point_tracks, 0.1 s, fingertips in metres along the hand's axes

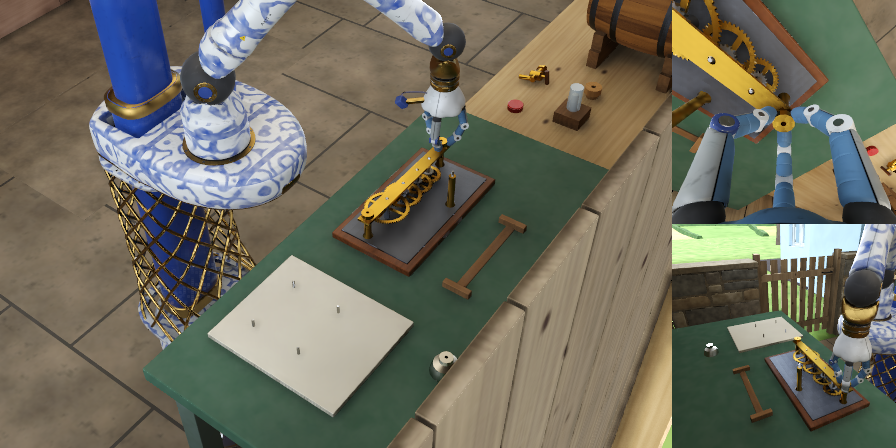R 230 -182 1859, 4 71 70, 41 -65 63, 19, tips 0 -18 146, 15 9 146, -15 9 146. Base. Camera 2094, -4 -71 -70
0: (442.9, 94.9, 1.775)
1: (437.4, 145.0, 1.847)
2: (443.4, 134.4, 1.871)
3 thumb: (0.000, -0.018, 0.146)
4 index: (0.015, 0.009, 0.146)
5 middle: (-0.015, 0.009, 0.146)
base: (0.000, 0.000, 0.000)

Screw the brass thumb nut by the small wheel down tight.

0: (442.3, 94.8, 1.775)
1: (435.7, 142.0, 1.854)
2: (443.9, 137.3, 1.865)
3 thumb: (0.000, -0.002, 0.138)
4 index: (-0.005, -0.002, 0.134)
5 middle: (0.006, -0.004, 0.133)
